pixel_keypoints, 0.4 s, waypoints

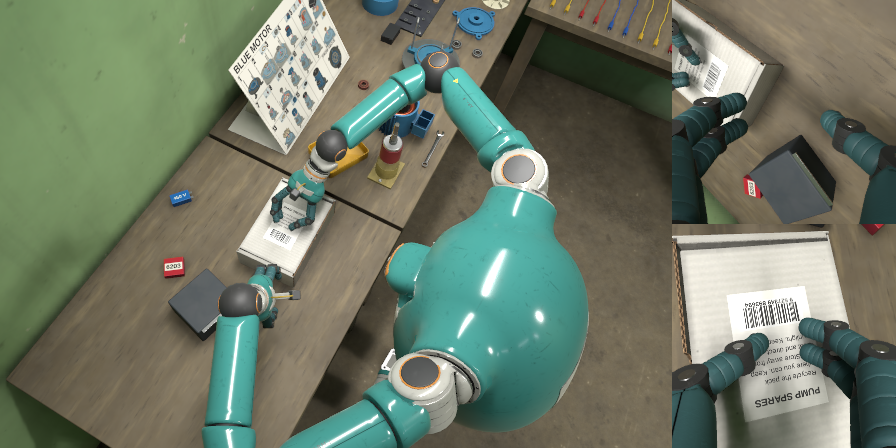R -123 -9 1335, -48 71 51, -81 -58 4, 24, tips 0 -21 145, 12 20 147, -12 20 147. L -136 150 1157, 12 6 99, 4 100 -6, 58, tips 0 38 145, 12 -37 146, -12 -37 147. Base. Camera 2086, 5 -46 -89

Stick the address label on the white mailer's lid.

R472441502459503503443485504t500499501i500500500m500501500 L422609501437632500436573501t500500500i500500500m500500500 B500500500
